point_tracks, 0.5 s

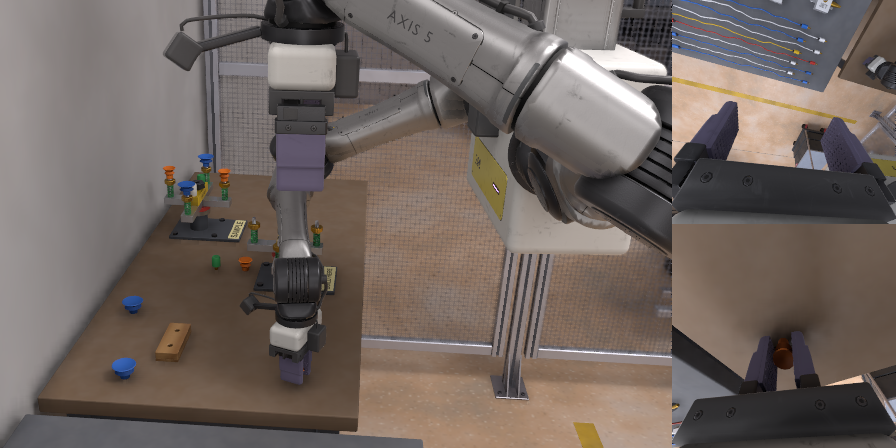R -68 248 1229, -3 92 40, 39 -36 85, 20. L -32 -60 648, -4 92 40, -4 -40 92, 94. Base. Camera 1592, 4 -92 -40
0: (295.6, 307.8, 1.181)
1: (289.5, 375.6, 1.212)
2: (299.8, 363.2, 1.246)
10: (302.0, 17.1, 0.600)
11: (300.1, 136.8, 0.700)
12: (299.2, 177.3, 0.596)
base: (0.000, 0.000, 0.000)

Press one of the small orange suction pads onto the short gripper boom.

0: (289.7, 256.4, 1.197)
1: (286.4, 322.0, 1.236)
2: (291.3, 316.4, 1.253)
